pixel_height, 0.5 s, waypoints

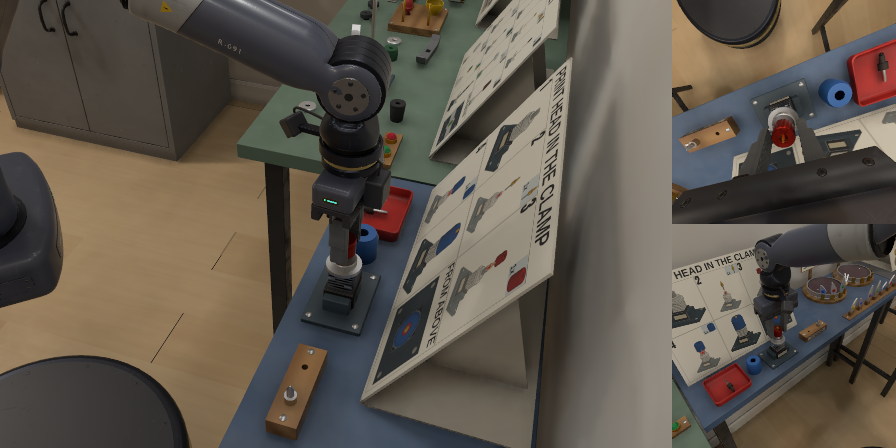R 28 534 583, 0 100 0, 37 0 93, 35. Camera 638, 2 65 76, 100 -3 0

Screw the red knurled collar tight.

R344242103500506500465
